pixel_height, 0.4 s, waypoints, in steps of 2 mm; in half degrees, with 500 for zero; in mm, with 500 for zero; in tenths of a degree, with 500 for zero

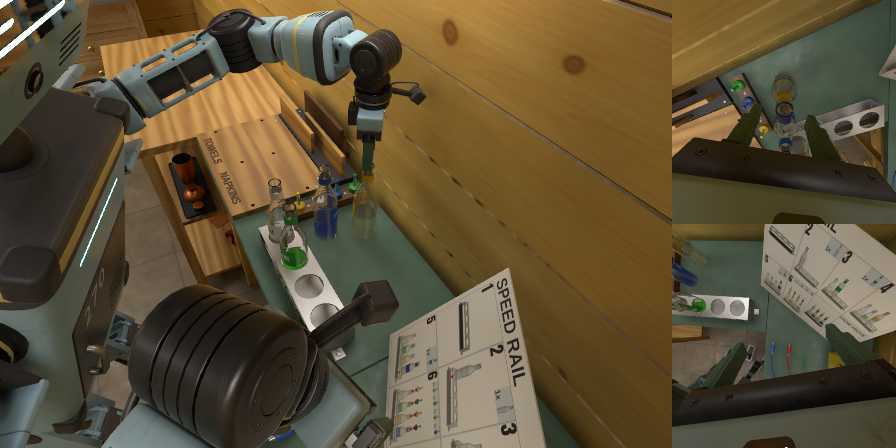R 4 391 147, 31 91 29, 69 0 -73, 110. L 72 485 656, 1 100 0, -15 0 -99, 61. Base. Camera 1578, 0 73 68, 100 -1 0

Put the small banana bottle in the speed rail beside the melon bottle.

L366173521500500499500 B500500500
